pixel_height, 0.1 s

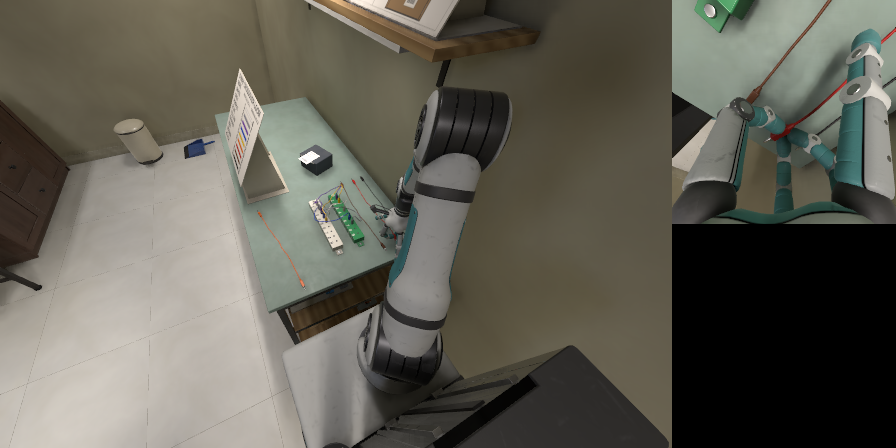R 222 753 541, 0 100 1, 97 0 23, 8, tips 0 -12 132, 102 -33 139, 7 10 133, -7 10 132, -99 -32 140. Base. Head -25 51. Camera 780, 0 78 63, 100 0 0

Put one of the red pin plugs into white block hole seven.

R390229049499539500492t500503498i500500500m498497498r502497498l504501502 B500500500
